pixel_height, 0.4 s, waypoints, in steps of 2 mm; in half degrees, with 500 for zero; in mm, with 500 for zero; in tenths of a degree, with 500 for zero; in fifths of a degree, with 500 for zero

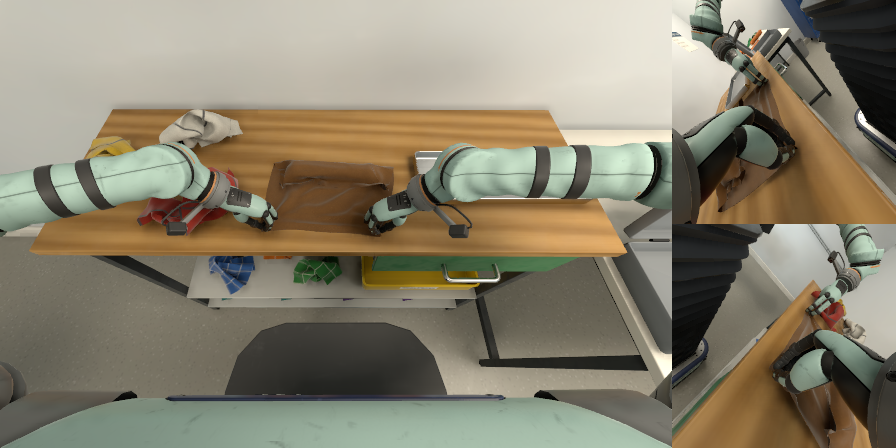R 95 489 246, -3 100 0, -100 -3 2, 0, tips 13 37 102, 18 47 104, 3 46 104. L -155 489 254, 3 100 0, -100 3 -5, 0, tips 13 -37 102, 18 -46 104, 3 -44 104. Base. Head 0 55. Camera 1354, 0 88 47, 100 0 0

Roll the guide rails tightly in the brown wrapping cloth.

R381228434500500500500t501508497i500492497m501498499 L261225433t501492497i500507497m500502499 B500501500 E499500
